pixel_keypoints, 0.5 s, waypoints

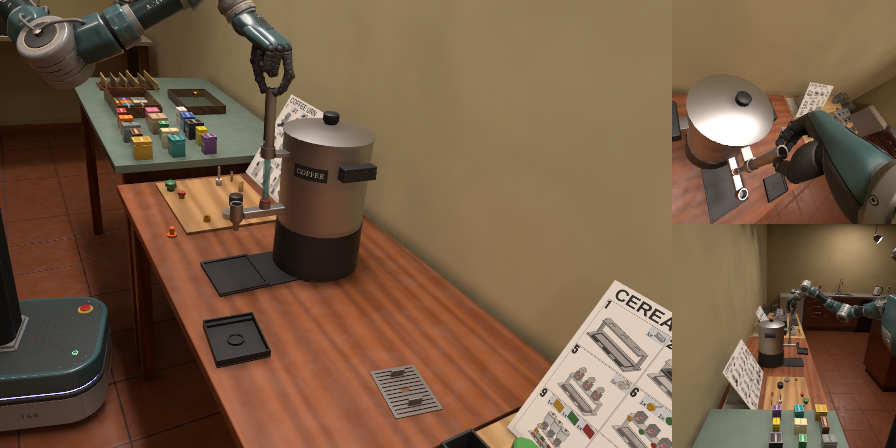R -129 -269 1007, -8 90 42, 95 20 -24, 14, tips 15 33 124, 23 63 125, 6 62 125, -10 43 56, -22 42 51. Base. Camera 656, 12 -89 -45

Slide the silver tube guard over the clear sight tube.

R435241525428332521437335525t501518494i499492497m500490496r500499500l501499501 B500500500
